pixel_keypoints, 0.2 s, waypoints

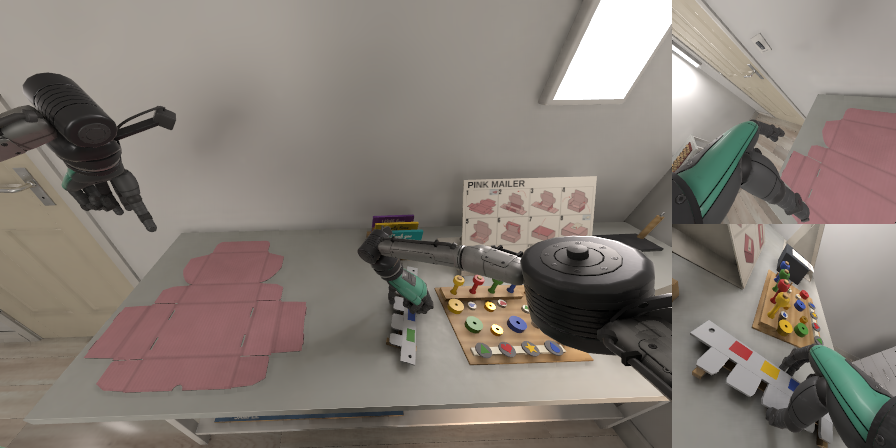R 191 219 626, 0 81 59, 95 17 -24, 54, tips 16 11 124, 24 80 125, 7 80 125, -10 40 61, -21 39 55. L -385 -15 441, 1 81 59, 84 32 -45, 96, tips 15 12 123, 24 -106 124, 6 -107 125, -10 -40 66, -21 -39 59. Base. Head 9 31. Camera 568, -1 -81 -58

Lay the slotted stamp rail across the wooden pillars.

R577573500558614497580622503t502530494i499484498m499485497r500500497l500500498 L261395500t501500500i500500500m499500500r500500500l500500500 B500500500 E500500
